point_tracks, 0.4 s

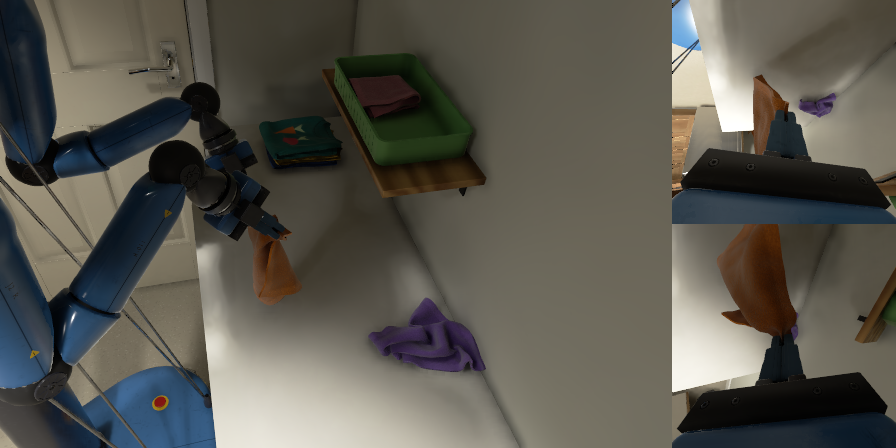R -110 8 878, 50 39 77, 54 -84 7, 4. L -176 -46 1059, 39 85 35, 88 -45 12, 3. Base. Camera 1759, 7 -71 -70
0: (225.7, 197.9, 0.786)
1: (268.0, 233.3, 0.878)
2: (275.8, 221.5, 0.879)
10: (224.3, 149.2, 1.017)
11: (256.0, 198.5, 1.060)
12: (246.2, 203.4, 1.058)
base: (0.000, 0.000, 0.000)

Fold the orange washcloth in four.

0: (226.3, 206.0, 0.790)
1: (264.1, 245.2, 0.880)
2: (272.4, 237.3, 0.880)
10: (219.8, 143.8, 0.984)
11: (252.6, 191.1, 1.046)
12: (244.0, 195.5, 1.045)
